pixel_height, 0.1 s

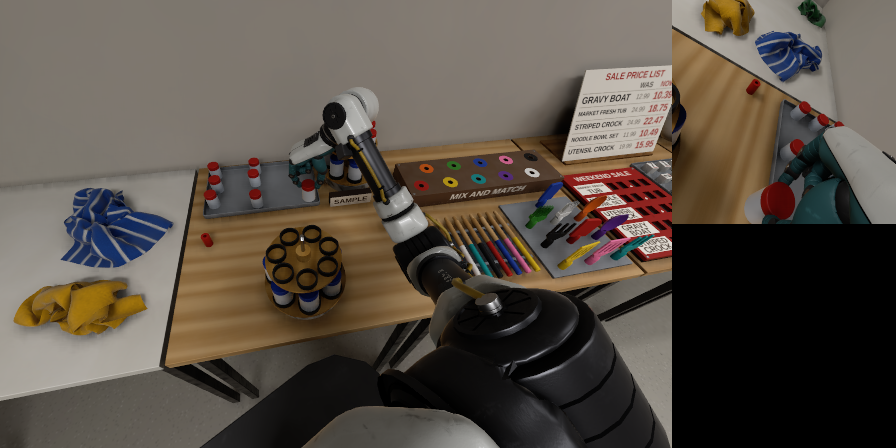R -55 468 506, 0 100 2, -100 0 6, 17, tips 15 25 124, 15 68 125, 7 45 63, -10 43 56, -22 42 51. Base. Head -37 48. Camera 630, 3 78 63, 100 -3 0

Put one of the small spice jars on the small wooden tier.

R313187196498478500485t501511498i501489497m500500500r500500500l500500500 B500500500
